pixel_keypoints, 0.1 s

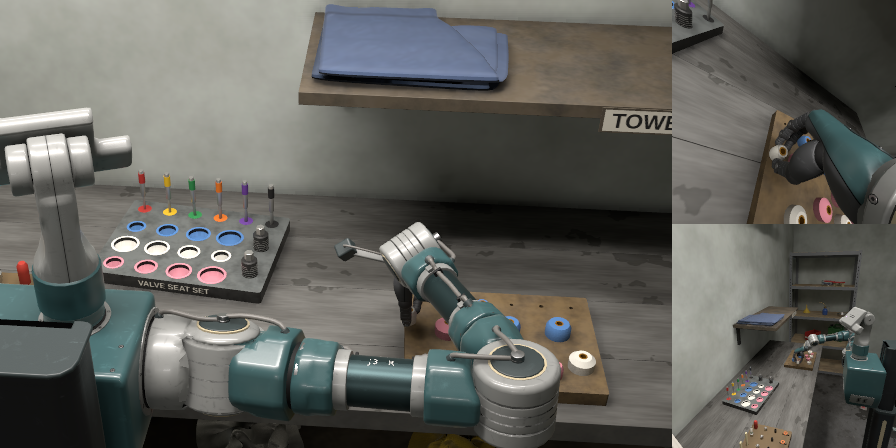R 117 140 1562, -1 81 58, 26 -56 79, 18, tips 15 30 124, 24 63 125, 6 62 125, -10 41 58, -21 40 52. Base. Camera 1058, 2 -83 -56

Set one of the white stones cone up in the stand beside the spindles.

R548513509543609513546596505t502514496i498491497m500493497r500501499l500501499 B500500500
